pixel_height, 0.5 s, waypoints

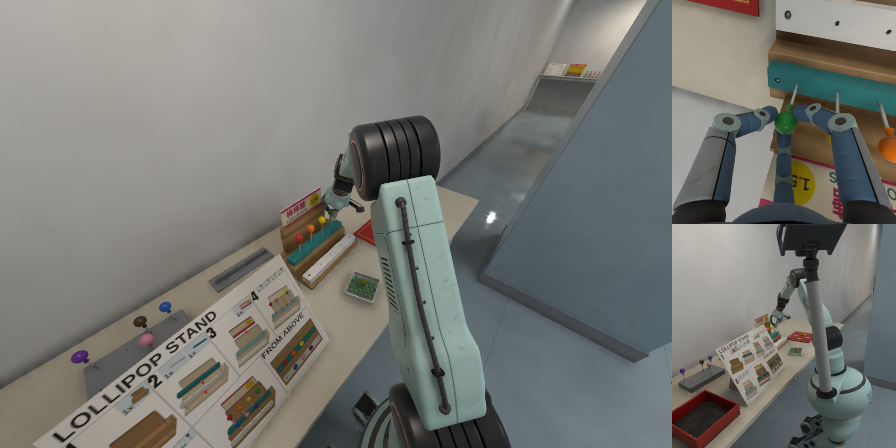R -14 515 704, -20 89 40, -87 2 -49, 21, tips 0 -17 146, 16 11 146, -17 10 146. Base. Camera 670, 0 63 77, 100 0 0

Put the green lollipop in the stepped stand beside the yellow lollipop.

R331211155500500499516t500490500i507503500m494504500 B500500500
